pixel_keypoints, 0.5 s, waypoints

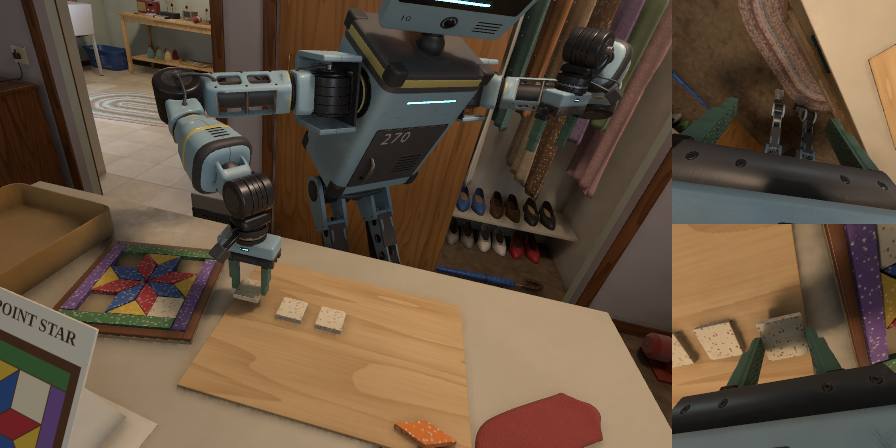R -176 125 771, -11 84 53, -97 -20 13, 52. L 495 -189 882, -11 84 52, -85 19 -49, 110. Base. Camera 1362, 11 -84 -53

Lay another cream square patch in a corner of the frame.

R363476556383551559353545546 L730301500 B500500500
